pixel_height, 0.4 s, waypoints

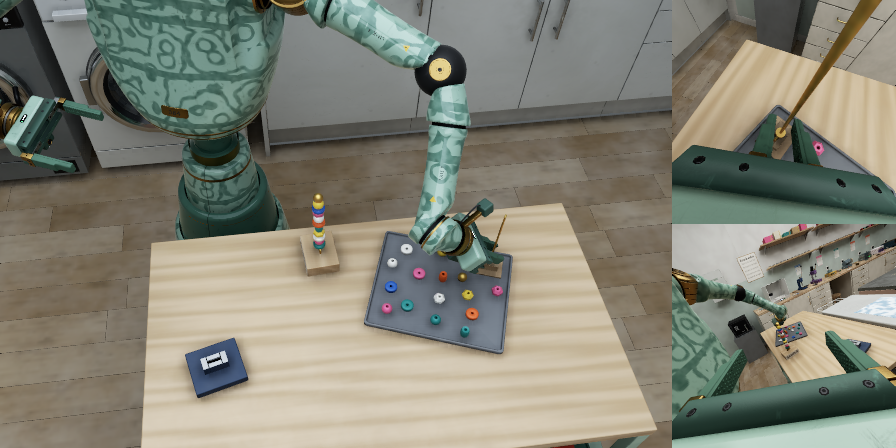R -461 887 861, 96 7 -25, -26 14 -96, 110. L 332 1140 788, 71 67 22, 26 5 -97, 23. Base. Camera 1204, 0 80 60, 100 0 0

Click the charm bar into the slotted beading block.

R081139317 L493251064500500500477 B500500500
